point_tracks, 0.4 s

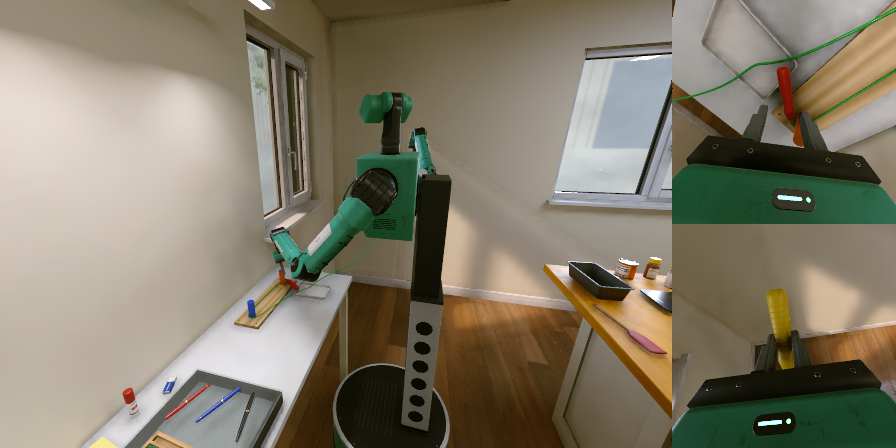R 570 -515 2006, 15 33 93, 97 15 -21, 21. L -243 241 1466, 17 89 42, -94 28 -21, 48. Base. Camera 1606, -1 -95 -31
0: (416.7, 141.0, 1.894)
1: (411.7, 150.9, 2.010)
2: (417.6, 151.4, 2.002)
10: (282.8, 249.6, 1.415)
11: (282.2, 271.2, 1.459)
12: (294.8, 267.1, 1.473)
base: (0.000, 0.000, 0.000)

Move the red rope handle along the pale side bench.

0: (416.7, 141.0, 1.894)
1: (413.2, 151.0, 2.008)
2: (416.1, 151.3, 2.004)
10: (283.0, 252.2, 1.424)
11: (282.5, 273.6, 1.467)
12: (295.0, 269.4, 1.482)
